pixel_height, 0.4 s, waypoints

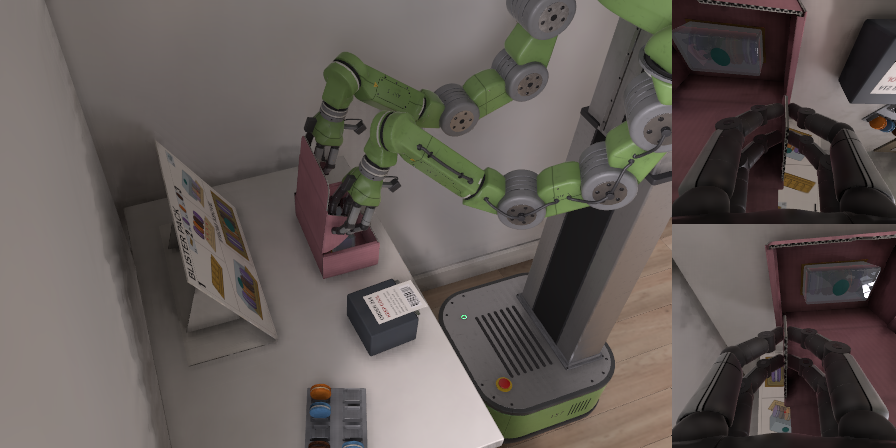R -53 1031 1164, -29 95 -9, 29 0 -96, 0, tips 19 -4 146, 18 8 146, -18 7 146, -18 -6 146. L 11 1043 984, -40 90 -17, 39 0 -92, 0, tips 18 9 146, 18 -7 144, -18 -8 145, -18 8 145. Base. Camera 1192, 0 72 69, 100 0 0

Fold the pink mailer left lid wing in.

R318169153494507515500t500528481i500461472m500462472r500536473 L344227139489488531500t500496499i500501500m500503499r500496498 B500500500
